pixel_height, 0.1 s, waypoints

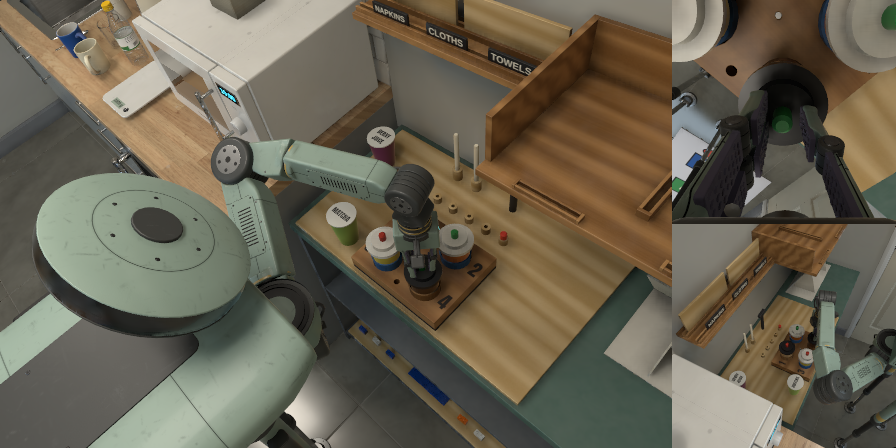R -25 973 585, 0 100 0, 100 0 -4, 26. Base. Camera 1128, -17 79 58, 98 21 0

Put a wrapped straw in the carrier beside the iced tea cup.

R421263154500500500503 B499500500
